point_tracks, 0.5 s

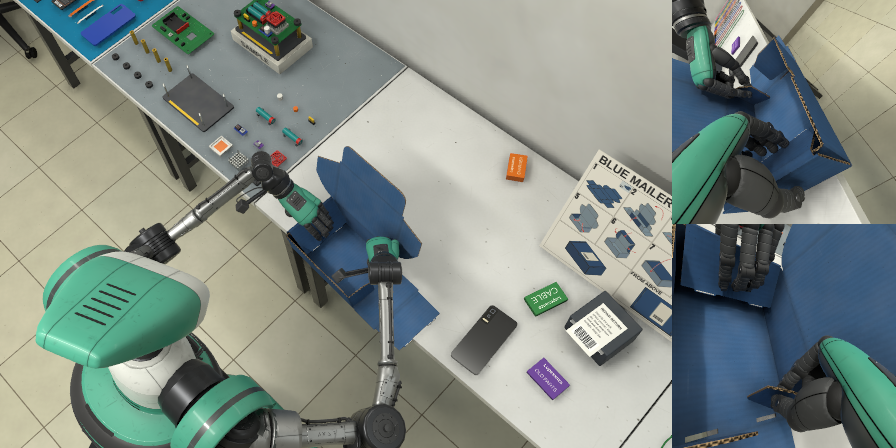R 101 101 1820, 10 44 89, -9 -89 45, 0, tips 16 41 123, 17 52 125, 6 45 63, -10 43 56, -22 41 50. L -70 6 1887, 19 37 91, -73 -56 38, 51, tips 16 -22 126, 21 -88 128, 4 -89 126, -12 -93 121, -27 -91 108. Base. Camera 1699, -7 -48 -87
0: (373.6, 243.9, 1.713)
1: (376.9, 268.1, 1.815)
2: (375.9, 260.6, 1.824)
3: (0.016, 0.041, 0.123)
4: (0.017, 0.052, 0.125)
5: (0.006, 0.045, 0.063)
6: (-0.010, 0.043, 0.056)
7: (-0.022, 0.041, 0.050)
10: (295.9, 207.0, 1.778)
11: (297.4, 217.4, 1.901)
12: (317.5, 233.3, 1.873)
13: (0.016, -0.022, 0.126)
14: (0.021, -0.088, 0.128)
15: (0.004, -0.089, 0.126)
16: (-0.012, -0.093, 0.121)
17: (-0.027, -0.091, 0.108)
base: (0.000, 0.000, 0.000)

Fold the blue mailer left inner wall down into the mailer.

0: (374.2, 245.3, 1.723)
1: (376.6, 270.4, 1.824)
2: (375.6, 263.1, 1.833)
3: (0.029, 0.068, 0.109)
4: (0.024, 0.023, 0.108)
7: (-0.021, 0.042, 0.051)
10: (293.9, 209.6, 1.798)
11: (300.6, 216.9, 1.924)
12: (322.9, 234.6, 1.885)
13: (0.015, -0.010, 0.125)
14: (0.021, -0.089, 0.125)
15: (0.004, -0.086, 0.125)
16: (-0.012, -0.083, 0.121)
17: (-0.027, -0.087, 0.110)
